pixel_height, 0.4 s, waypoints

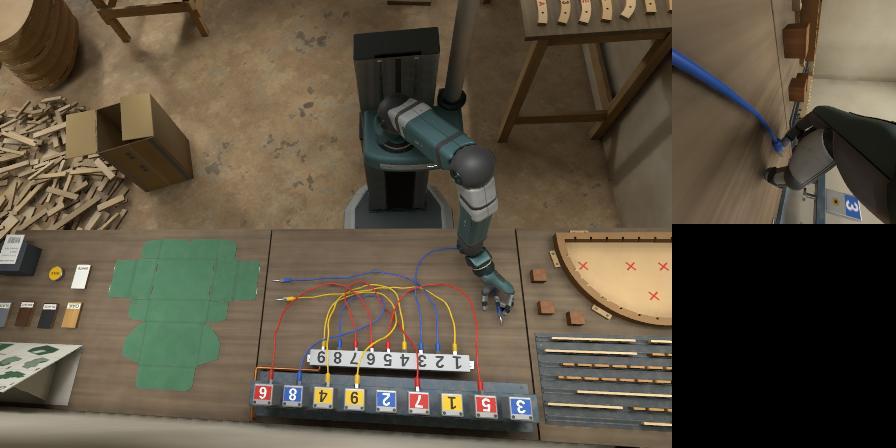R 311 1372 243, -17 67 -72, 95 -7 -29, 24, tips 15 20 124, 15 75 125, 6 43 73. Base. Camera 1388, -13 92 37, 99 14 0

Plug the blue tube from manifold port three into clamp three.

R494309013500500500501t501499500i500499500m500500501 B500500500
